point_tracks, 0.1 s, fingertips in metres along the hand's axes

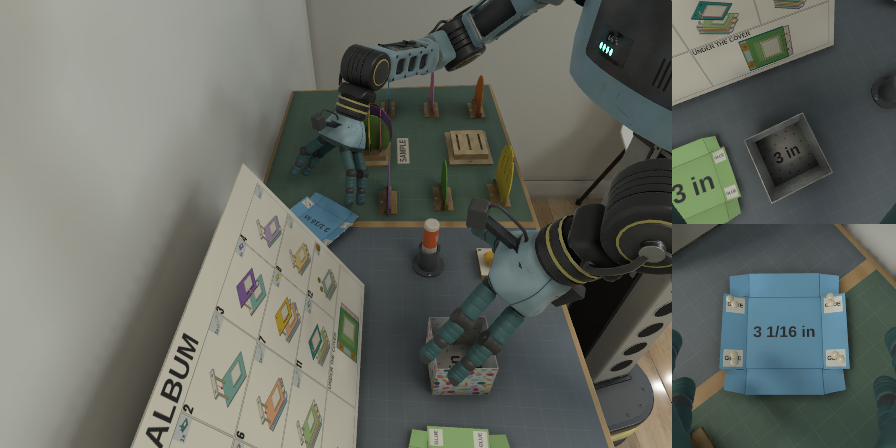R -18 -74 820, -32 90 30, -74 -43 52, 112, tips 19 -71 128, 19 71 128, -19 71 128, -19 -71 129. L 144 86 502, -44 42 79, 46 -65 60, 112, tips 19 94 113, 19 -93 114, -19 -93 114, -19 93 114. Base. Camera 600, -8 -70 -71
0: (346.0, 122.5, 0.784)
1: (351.7, 197.8, 0.786)
2: (301.2, 170.9, 0.854)
3 thumb: (0.019, -0.071, 0.128)
4 index: (0.019, 0.071, 0.128)
5 middle: (-0.019, 0.071, 0.128)
6 ring: (-0.019, -0.071, 0.129)
10: (544.6, 261.2, 0.407)
11: (474.4, 257.5, 0.542)
12: (441.6, 343.8, 0.463)
13 thumb: (0.019, 0.094, 0.113)
14 index: (0.019, -0.093, 0.114)
15 middle: (-0.019, -0.093, 0.114)
16 ring: (-0.019, 0.093, 0.114)
base: (0.000, 0.000, 0.000)

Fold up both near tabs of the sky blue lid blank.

0: (346.1, 129.2, 0.795)
1: (352.2, 203.5, 0.797)
2: (302.0, 176.7, 0.865)
3 thumb: (0.019, -0.072, 0.129)
6 ring: (-0.019, -0.071, 0.128)
10: (544.6, 261.5, 0.407)
11: (474.3, 257.6, 0.542)
12: (441.5, 344.0, 0.463)
14 index: (0.019, -0.094, 0.113)
15 middle: (-0.019, -0.094, 0.113)
16 ring: (-0.019, 0.094, 0.113)
